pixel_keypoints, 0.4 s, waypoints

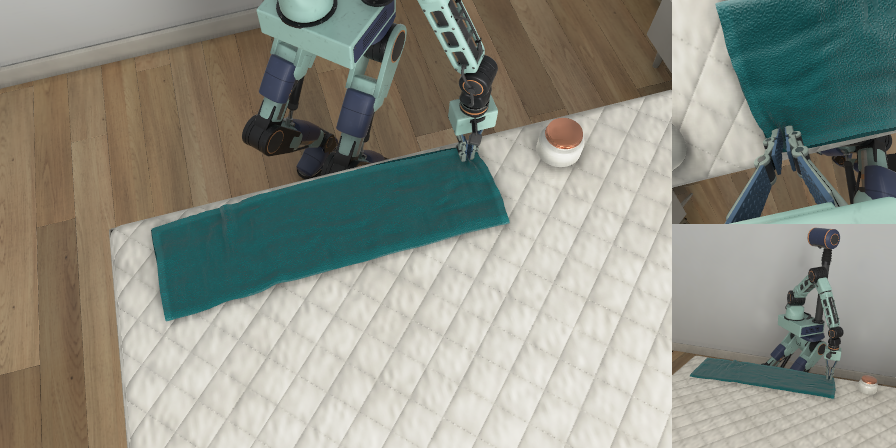R 321 -176 1655, 8 48 88, -97 24 -4, 8. Camera 2039, -8 -48 -88

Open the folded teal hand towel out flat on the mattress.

R634347498633391498625394498
